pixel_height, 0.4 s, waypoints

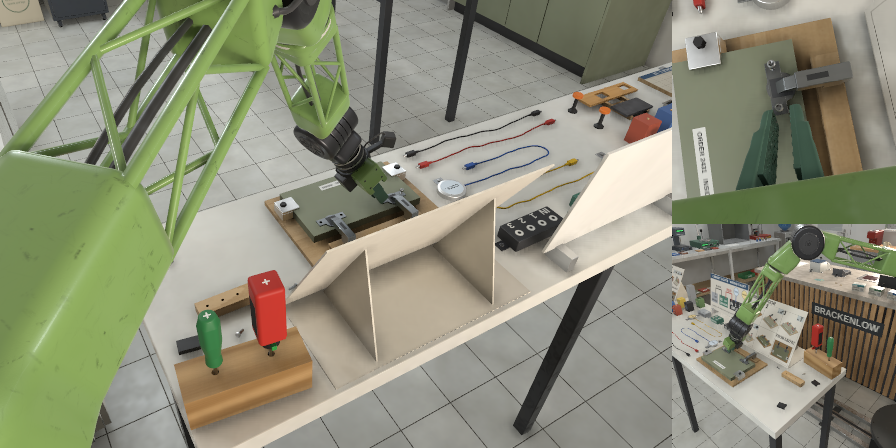R 119 730 920, 49 84 24, 54 -8 -84, 15. Base. Camera 776, 2 66 75, 100 -3 0

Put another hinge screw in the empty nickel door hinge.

R368201061469457498502 B500500500
